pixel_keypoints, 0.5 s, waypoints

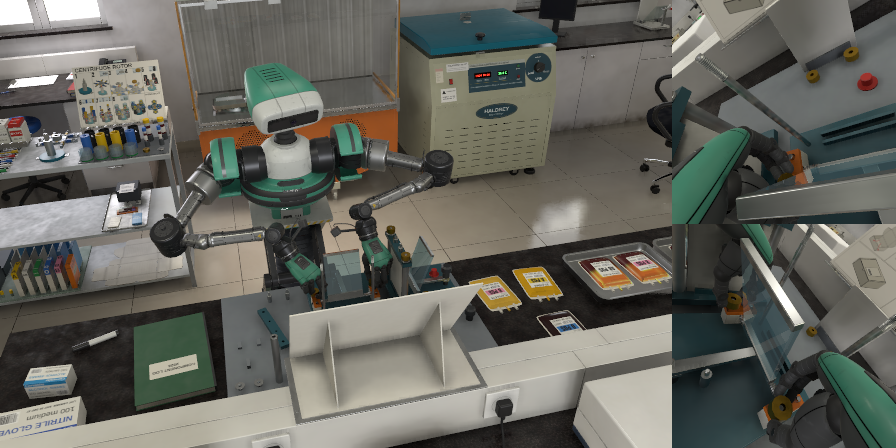R -67 204 1780, 11 79 60, 79 30 -54, 25, tips 15 28 124, 23 68 125, 6 68 125, -10 40 63, -22 39 57. L 114 177 1807, -1 81 59, -53 -50 68, 25, tips 15 -26 124, 23 -67 125, 6 -67 125, -9 -40 63, -21 -39 57. Base. Camera 1187, -4 -85 -52

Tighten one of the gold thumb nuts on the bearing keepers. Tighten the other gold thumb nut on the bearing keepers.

R471553501475595498479601501t501508498i500498500m500496499r500500500l501500501 L536539499534579497537588502t501486497i500505499m500506498r499500499l500500499 B500500500
